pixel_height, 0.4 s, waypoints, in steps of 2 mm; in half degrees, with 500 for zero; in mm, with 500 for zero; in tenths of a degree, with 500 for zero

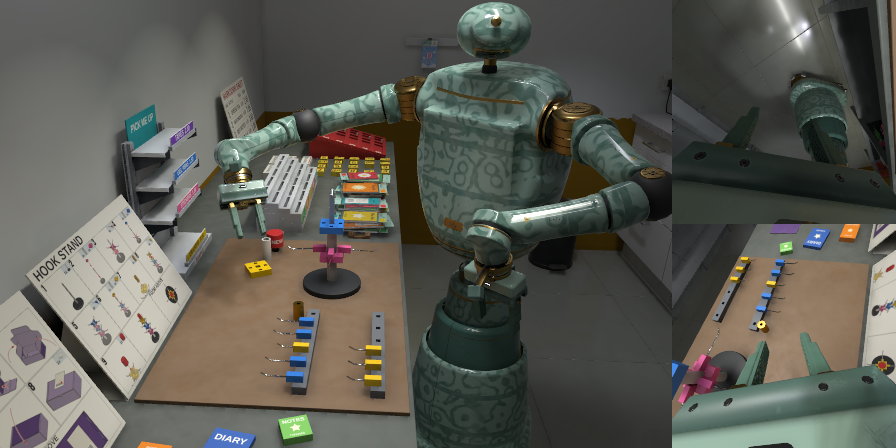R -197 553 1295, 27 71 -65, -92 0 -38, 45. L 323 627 1029, 20 97 16, -66 1 75, 67. Base. Camera 1549, 0 38 92, 100 0 0

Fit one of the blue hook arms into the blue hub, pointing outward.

R250231497 L497318462500500500500 B502505482
